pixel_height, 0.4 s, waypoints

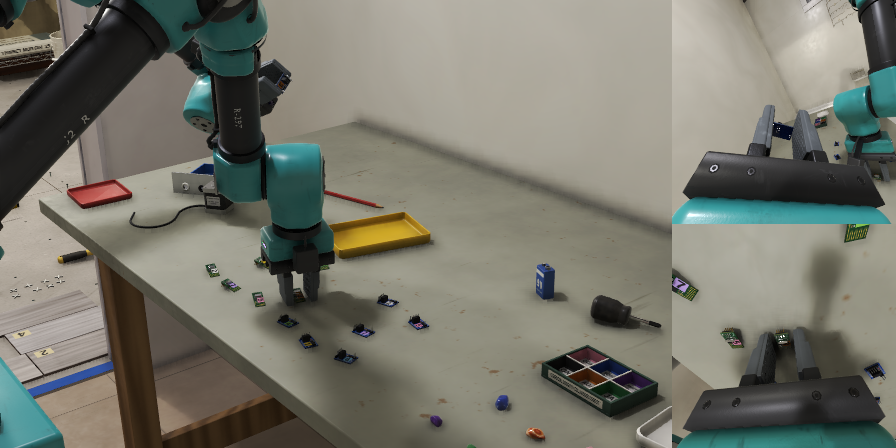R -83 645 1334, -4 99 12, 94 0 34, 25. L -114 378 1537, 62 -39 -68, -41 58 -70, 25. Camera 660, -2 38 93, 100 4 0

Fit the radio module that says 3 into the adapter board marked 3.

R297290015500500500500 L272078282500500500475
